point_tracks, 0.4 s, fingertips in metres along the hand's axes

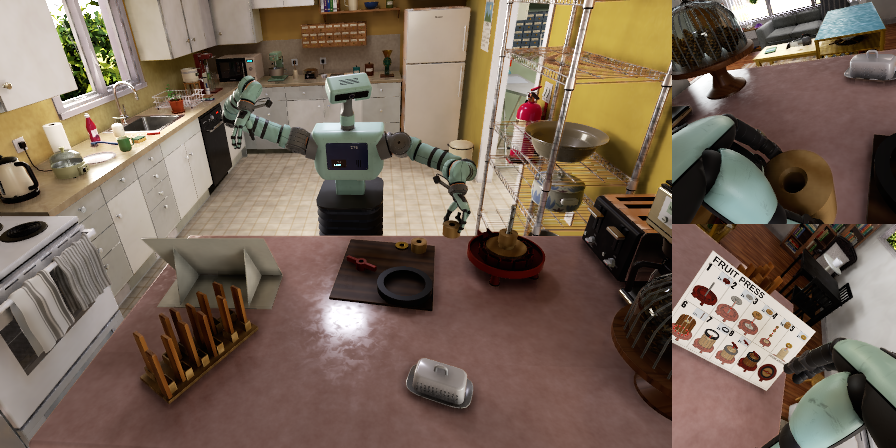R -343 -311 1501, 5 87 50, -42 47 -78, 81, tips 13 -10 103, 18 89 104, 3 90 105. L 400 7 1357, -37 90 21, -53 -39 75, 36, tips 13 -7 105, 13 -72 106, 5 -38 53. Base. Camera 879, -5 -87 -50
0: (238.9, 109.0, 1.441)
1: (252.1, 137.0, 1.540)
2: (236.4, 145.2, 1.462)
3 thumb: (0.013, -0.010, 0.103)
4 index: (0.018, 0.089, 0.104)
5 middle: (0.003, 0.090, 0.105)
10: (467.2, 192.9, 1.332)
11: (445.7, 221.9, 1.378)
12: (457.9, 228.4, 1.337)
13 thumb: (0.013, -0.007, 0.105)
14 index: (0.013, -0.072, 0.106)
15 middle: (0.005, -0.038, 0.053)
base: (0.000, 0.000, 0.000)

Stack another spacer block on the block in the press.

0: (238.9, 109.1, 1.441)
1: (252.1, 137.0, 1.540)
2: (236.3, 145.3, 1.462)
10: (490.1, 171.5, 1.290)
11: (469.1, 203.2, 1.329)
12: (479.0, 207.5, 1.299)
13 thumb: (0.014, -0.025, 0.103)
14 index: (0.014, -0.054, 0.104)
